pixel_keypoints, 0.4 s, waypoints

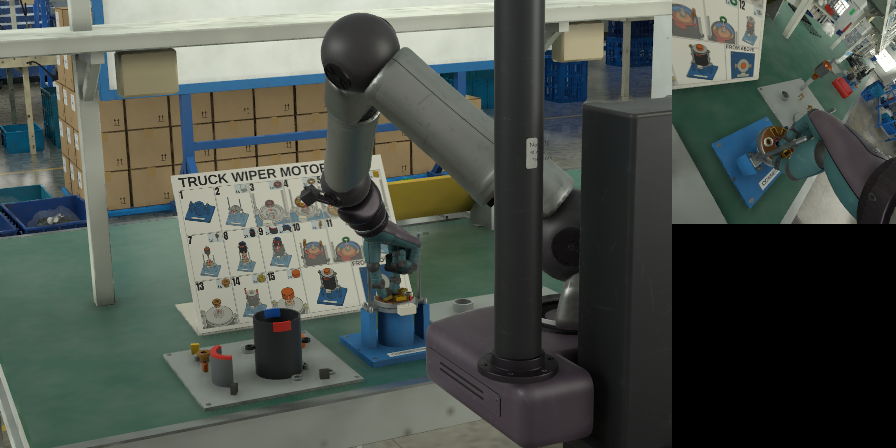R 87 107 1864, 5 97 26, 64 -23 73, 7, tips 16 32 124, 16 62 126, 7 45 63, -10 42 56, -22 41 51. Base. Camera 662, -3 -97 -24

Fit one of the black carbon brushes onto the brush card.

R549485499545592498556584500t500498500i500502500m500500500r500500500l500500500 B500499500
